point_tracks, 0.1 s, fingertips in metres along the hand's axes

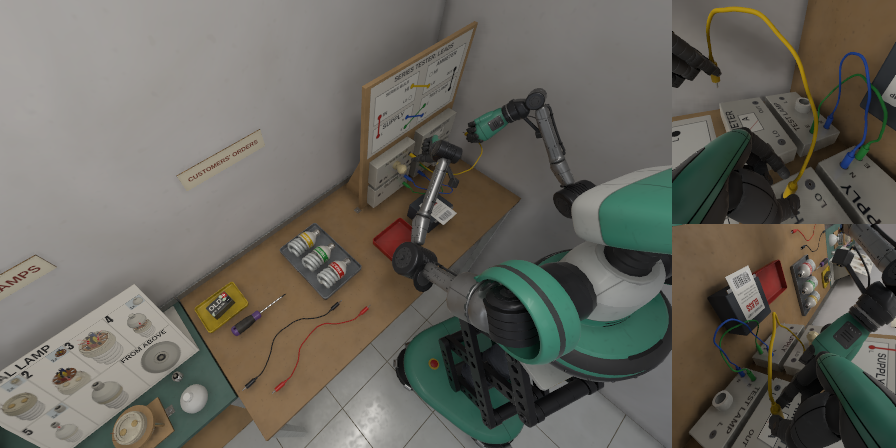R 467 -304 1120, -22 -9 97, -77 63 -11, 2, tips 15 33 124, 16 55 125, 7 45 62, -10 43 56, -22 42 51. L 290 -235 1143, -57 3 82, -73 45 -52, 9, tips 14 -30 124, 15 -64 125, 6 -43 73, -10 -41 64, -22 -40 58. Base. Camera 1053, -4 -55 -84
0: (494.1, 128.6, 1.003)
1: (472.3, 133.3, 1.121)
2: (467.8, 137.1, 1.119)
3 thumb: (0.015, 0.033, 0.124)
4 index: (0.016, 0.055, 0.125)
5 middle: (0.007, 0.045, 0.062)
6 ring: (-0.010, 0.043, 0.056)
7 little: (-0.022, 0.042, 0.051)
10: (446.1, 149.3, 1.044)
11: (414.7, 158.0, 1.135)
12: (419.7, 155.1, 1.150)
13 thumb: (0.014, -0.030, 0.124)
14 index: (0.015, -0.064, 0.125)
15 middle: (0.006, -0.043, 0.073)
16 ring: (-0.010, -0.041, 0.064)
17 little: (-0.022, -0.040, 0.058)
base: (0.000, 0.000, 0.000)

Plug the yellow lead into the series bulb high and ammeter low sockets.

0: (494.1, 128.6, 1.003)
1: (472.2, 133.5, 1.121)
2: (467.9, 137.0, 1.118)
3 thumb: (0.016, 0.047, 0.120)
4 index: (0.018, 0.043, 0.120)
7 little: (-0.021, 0.042, 0.051)
10: (450.2, 151.9, 1.030)
11: (418.3, 160.8, 1.122)
12: (423.3, 158.0, 1.137)
13 thumb: (0.014, -0.029, 0.124)
14 index: (0.015, -0.065, 0.125)
15 middle: (0.006, -0.044, 0.074)
16 ring: (-0.010, -0.041, 0.065)
